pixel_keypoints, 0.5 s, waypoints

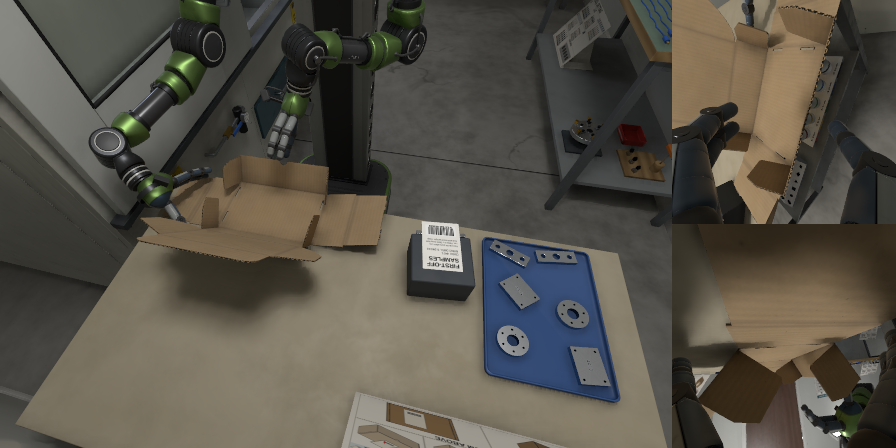R -325 -47 851, 78 28 56, -9 -84 54, 126, tips 0 -103 127, 12 101 129, -12 102 129. L -133 -176 830, -32 92 22, 6 -21 98, 100, tips 0 59 146, 12 -58 147, -12 -58 147. Base. Camera 1472, -4 -58 -82

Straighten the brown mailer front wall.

R319447500t500500500i500501500m500500500 L446329432437407435463414451t500501500i500500500m500500500 B500500500
